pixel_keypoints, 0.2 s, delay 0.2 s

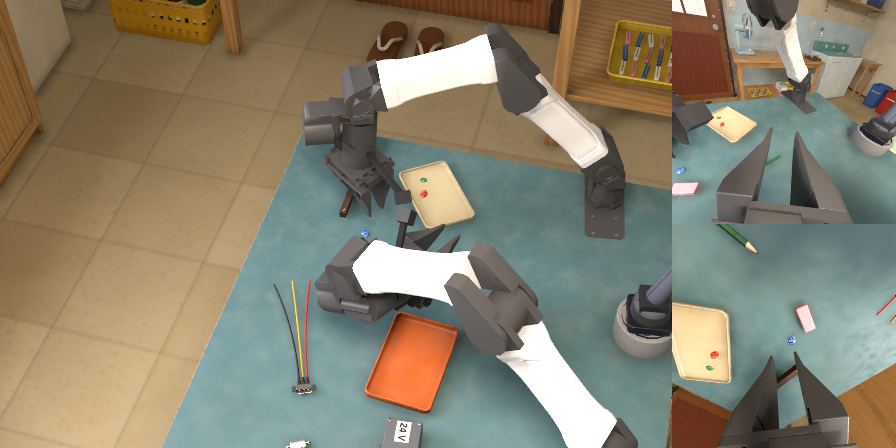R 67 -30 1952, 0 64 77, -77 50 -41, 26. L 177 17 1779, 66 -39 64, 73 54 -42, 29. Camera 1530, -4 -65 -76

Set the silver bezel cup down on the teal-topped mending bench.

R541397496549458496529477496 L562561500621527500598502500
